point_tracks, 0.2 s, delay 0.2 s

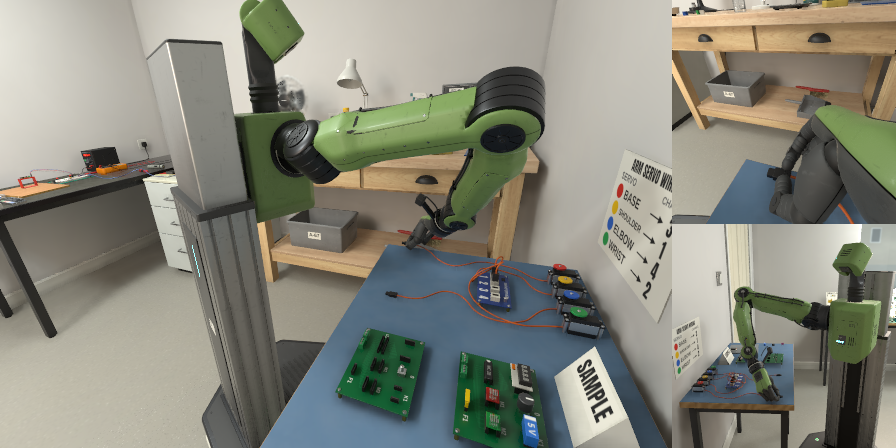R 200 60 869, -51 70 51, 37 -36 86, 1, tips 18 34 106, 18 57 108, 7 44 68, -10 40 60. Base. Camera 405, -5 -93 -38
0: (435.4, 213.8, 0.809)
1: (405.9, 246.0, 0.860)
2: (407.2, 242.9, 0.878)
3: (0.018, 0.034, 0.106)
4: (0.018, 0.057, 0.108)
5: (0.007, 0.044, 0.068)
6: (-0.010, 0.040, 0.060)
base: (0.000, 0.000, 0.000)

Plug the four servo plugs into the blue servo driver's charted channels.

0: (451.7, 204.8, 0.791)
1: (416.6, 235.9, 0.836)
2: (416.9, 232.9, 0.854)
3: (0.018, 0.038, 0.104)
4: (0.019, 0.052, 0.105)
5: (0.007, 0.044, 0.064)
6: (-0.010, 0.041, 0.057)
